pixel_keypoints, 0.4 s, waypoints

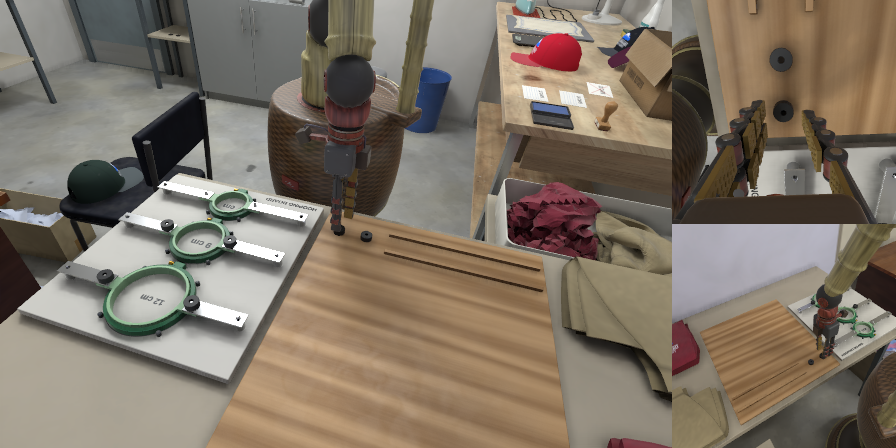R 8 -19 807, -5 77 64, -29 60 -74, 38. Base. Camera 559, 4 -77 -64

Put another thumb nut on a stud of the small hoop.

R506428522507487520499512521 B500500500
